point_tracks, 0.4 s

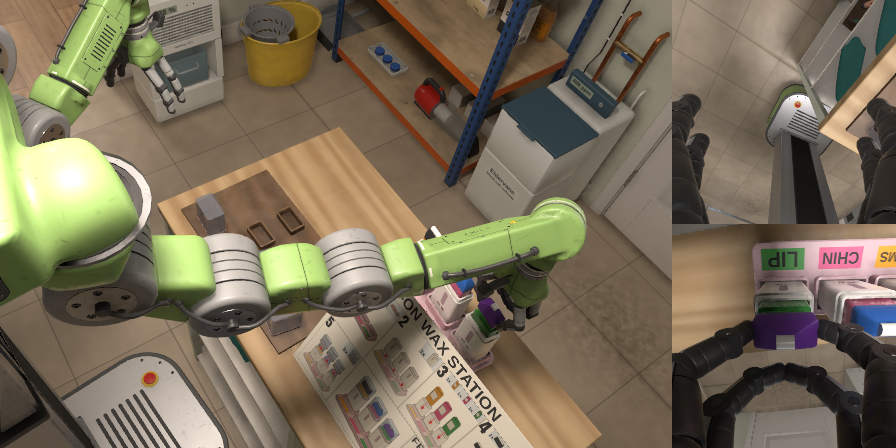R 292 148 1099, -10 56 82, -46 -76 47, 43, tips 19 -28 146, 18 31 146, -18 5 139, -18 -5 140. L -397 -280 1290, -10 56 82, 90 40 -17, 126, tips 18 74 147, 18 -74 147, -18 -74 147, -18 74 147. Base. Camera 1133, 10 -56 -82
0: (523.4, 273.1, 1.000)
1: (510.2, 321.4, 1.084)
2: (489.6, 292.4, 1.113)
3: (0.019, -0.028, 0.146)
4: (0.018, 0.031, 0.146)
5: (-0.018, 0.005, 0.139)
6: (-0.018, -0.005, 0.140)
10: (134.9, 42.1, 1.191)
11: (174.5, 101.4, 1.278)
12: (114.9, 75.6, 1.302)
13: (0.018, 0.074, 0.147)
14: (0.018, -0.074, 0.147)
15: (-0.018, -0.074, 0.147)
16: (-0.018, 0.074, 0.147)
base: (0.000, 0.000, 0.000)

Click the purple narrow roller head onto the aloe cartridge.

0: (522.5, 274.3, 1.007)
1: (506.5, 319.5, 1.093)
2: (490.7, 297.7, 1.116)
3: (0.019, 0.008, 0.130)
4: (0.016, -0.021, 0.119)
5: (-0.018, -0.018, 0.125)
6: (-0.018, 0.019, 0.125)
10: (134.8, 42.0, 1.192)
11: (174.4, 101.3, 1.278)
12: (114.9, 75.6, 1.302)
